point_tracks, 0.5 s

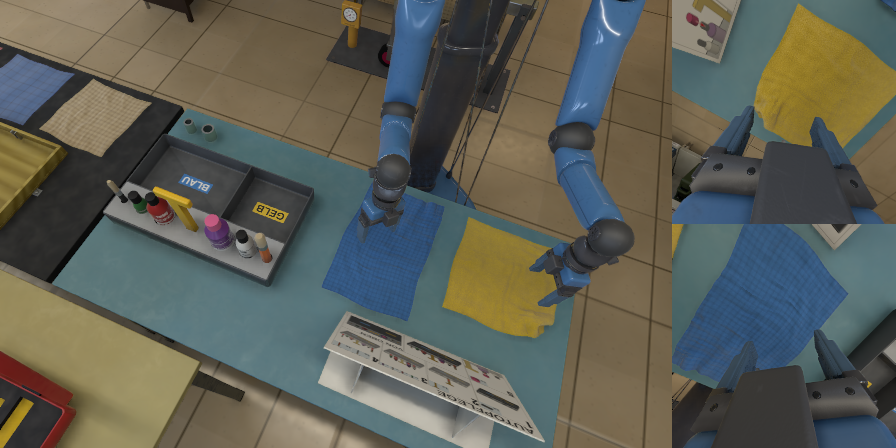R 107 19 1065, -8 60 79, -89 31 -33, 82. L 497 147 980, -20 54 82, 5 -83 56, 81. Base. Camera 1911, 2 -45 -89
0: (383.9, 200.5, 0.970)
1: (392.3, 224.0, 1.082)
2: (358.9, 236.4, 1.048)
10: (574.1, 261.1, 0.881)
11: (535.7, 265.4, 1.008)
12: (545.5, 303.7, 0.952)
base: (0.000, 0.000, 0.000)

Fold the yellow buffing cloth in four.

0: (428.4, 215.9, 0.983)
1: (429.9, 229.6, 1.104)
2: (406.0, 252.6, 1.063)
10: (585.0, 270.1, 0.937)
11: (557.2, 270.0, 1.066)
12: (555.7, 305.7, 1.018)
